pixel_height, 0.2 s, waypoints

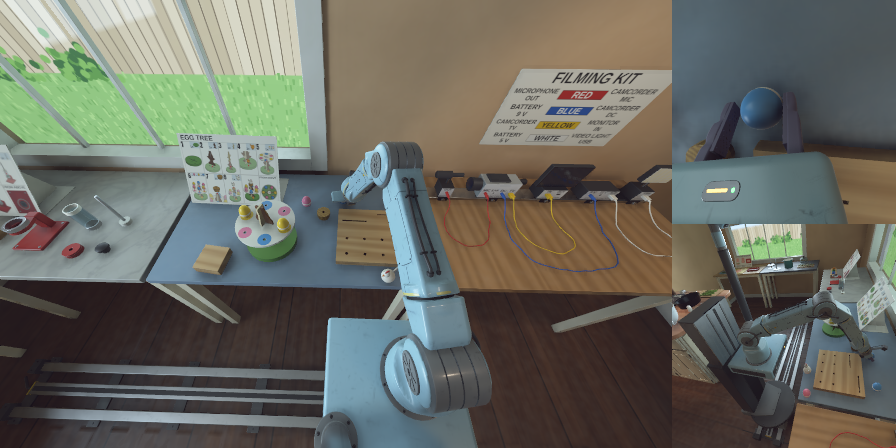R 54 743 713, -8 83 55, 99 0 15, 52. Base. Head 2 53. Camera 777, 0 80 61, 100 0 0

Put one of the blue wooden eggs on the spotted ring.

R347197034500500500482 B500500500 E500500
